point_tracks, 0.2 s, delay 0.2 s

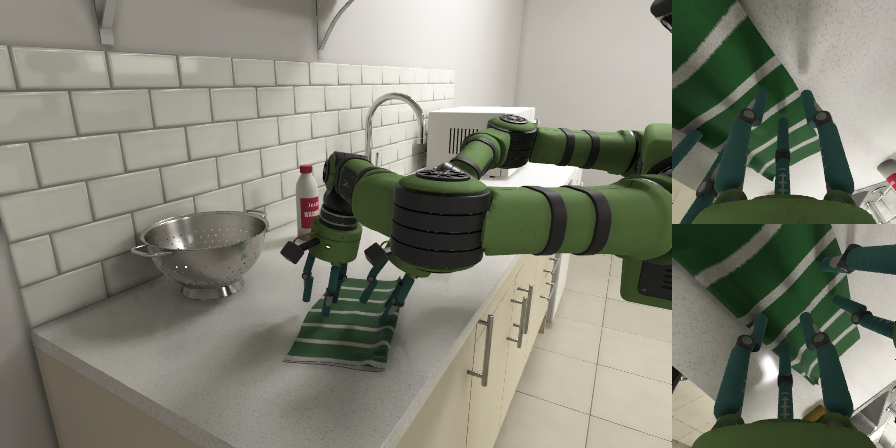R 75 136 742, -41 82 39, -87 -48 10, 44. L -23 132 770, -18 92 35, -94 -26 20, 44. Camera 383, -2 -95 -30
0: (414.2, 246.8, 0.696)
1: (396.6, 313.8, 0.739)
2: (363.0, 294.6, 0.746)
10: (334.2, 236.3, 0.729)
11: (304.6, 293.5, 0.777)
12: (339.1, 304.5, 0.764)

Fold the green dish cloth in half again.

0: (414.3, 254.7, 0.699)
1: (394.0, 319.5, 0.742)
2: (365.8, 303.2, 0.748)
10: (335.0, 243.5, 0.732)
11: (308.1, 300.8, 0.779)
12: (337.1, 310.2, 0.768)
